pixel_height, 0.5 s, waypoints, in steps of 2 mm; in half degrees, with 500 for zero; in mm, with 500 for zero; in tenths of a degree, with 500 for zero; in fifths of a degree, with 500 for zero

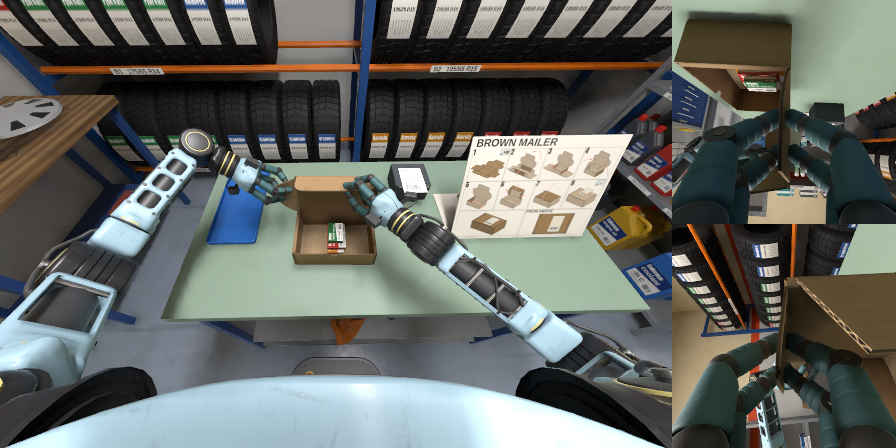R 42 395 388, -65 6 76, -1 100 -8, 0, tips 19 -6 130, 19 6 130, -19 4 130, -19 -8 131. L -139 451 421, 79 62 -2, 0 4 100, 0, tips 19 6 130, 19 -7 129, -19 -3 130, -19 9 128. Base. Head 0 55. Camera 1489, 0 82 57, 100 0 0

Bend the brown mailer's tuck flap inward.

R352192536554501500500t500523485i500465473m500466474r500537471 L284191520500499500500t500478486i500532476m500533474r500474483 B500500500
